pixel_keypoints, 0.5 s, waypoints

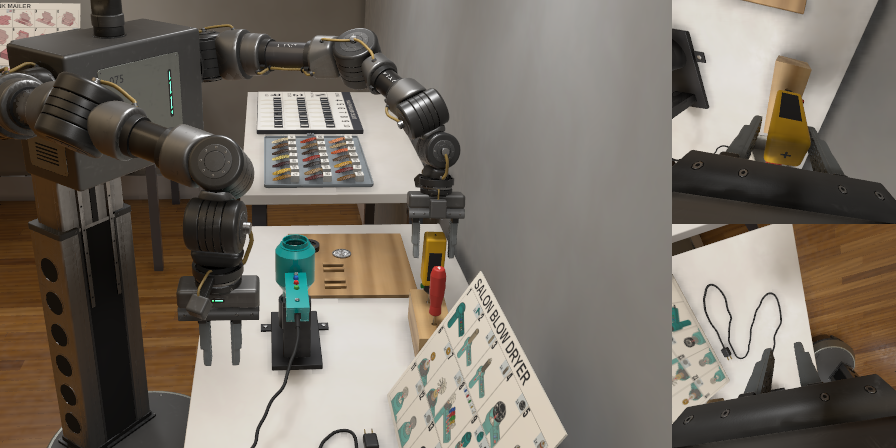R -165 190 1109, -3 90 43, -100 1 -7, 29. L 198 56 1554, -2 98 21, 100 1 2, 60. Base. Camera 900, 2 -90 -43

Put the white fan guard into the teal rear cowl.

R383585501403693500369694500 L588394491605483490566481496 B500500500
